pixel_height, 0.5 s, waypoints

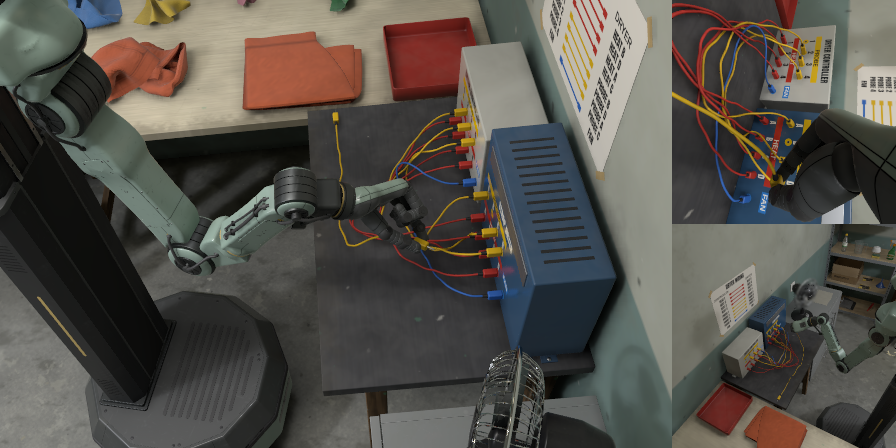R 70 1066 749, 64 64 -43, 55 1 84, 0, tips 20 43 149, 21 70 151, 8 54 76, -14 52 67. Base. Camera 1222, -6 80 60, 100 7 0

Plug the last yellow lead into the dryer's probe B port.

R457213133502440500500t503518494i504480493m500500500r500500500
